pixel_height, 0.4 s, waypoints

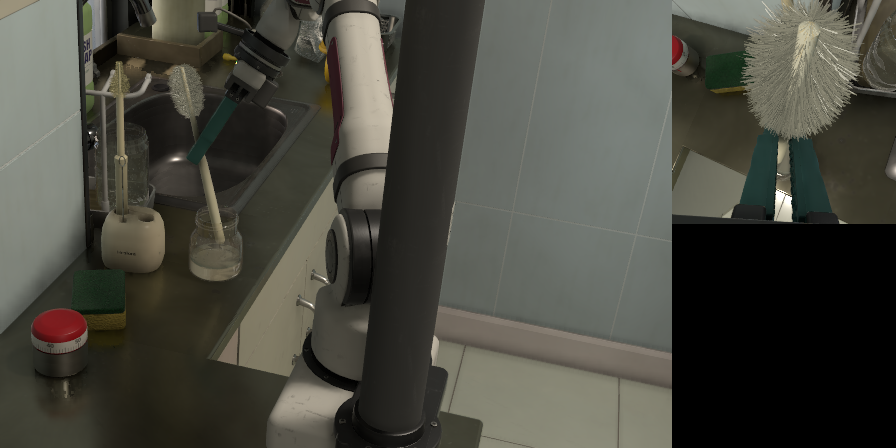R -137 560 1222, -49 84 -20, -4 21 98, 9. Camera 728, 4 47 88, 100 -8 0

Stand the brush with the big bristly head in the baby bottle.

R194178128493500489499
